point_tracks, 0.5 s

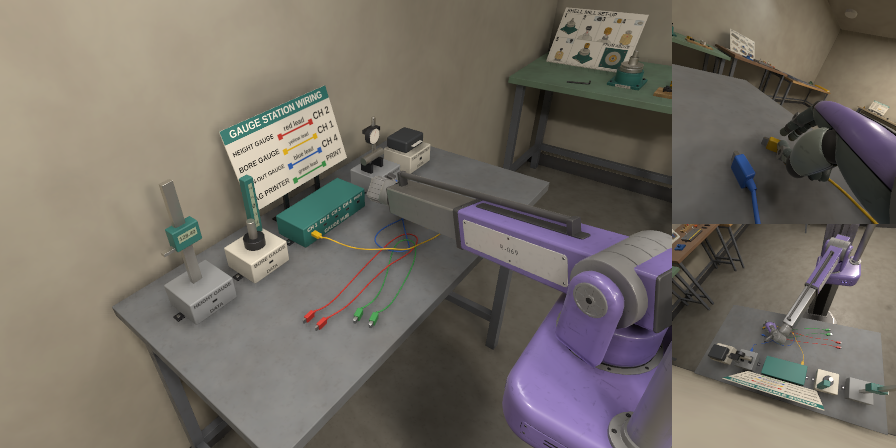R 325 -37 1480, 49 53 69, 87 -28 -40, 15, tips 19 56 114, 21 85 123, 4 87 123, -8 25 74, -19 28 73. Base. Camera 1720, -6 -81 -58
0: (425.0, 189.0, 1.397)
1: (433.4, 212.8, 1.487)
2: (444.1, 209.5, 1.473)
3: (0.019, 0.056, 0.114)
4: (0.021, 0.085, 0.123)
5: (0.004, 0.087, 0.123)
6: (-0.008, 0.025, 0.074)
7: (-0.019, 0.028, 0.073)
base: (0.000, 0.000, 0.000)

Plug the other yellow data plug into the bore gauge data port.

0: (424.9, 191.8, 1.402)
1: (434.4, 215.0, 1.491)
2: (442.6, 212.5, 1.480)
3: (0.018, 0.056, 0.113)
4: (0.021, 0.074, 0.123)
5: (0.004, 0.077, 0.123)
6: (-0.008, 0.026, 0.077)
7: (-0.016, 0.029, 0.072)
